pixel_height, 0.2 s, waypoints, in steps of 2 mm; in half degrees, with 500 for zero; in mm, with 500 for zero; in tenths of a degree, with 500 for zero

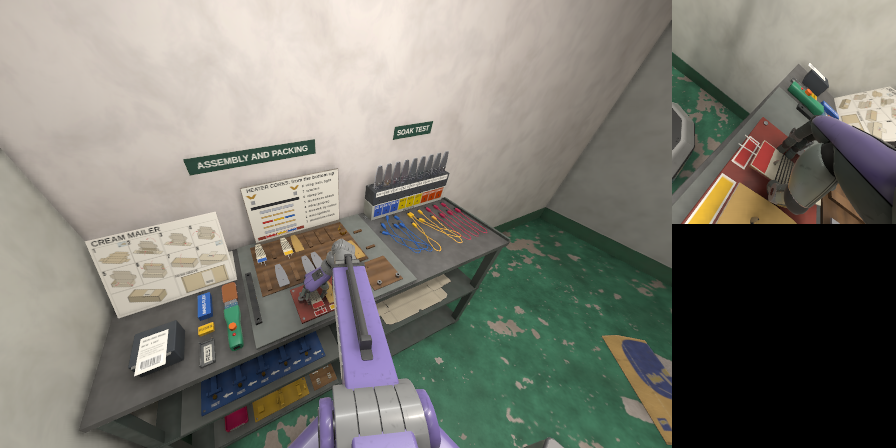R -78 775 522, -4 100 1, -92 -3 -40, 38, tips 14 21 122, 23 74 123, 7 74 122, -8 30 70, -17 31 62. Base. Camera 1618, 0 62 78, 100 0 0

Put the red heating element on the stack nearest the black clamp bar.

R314297421500500500485t500502500i500499500m500499500r500500499l500500501 B500500500
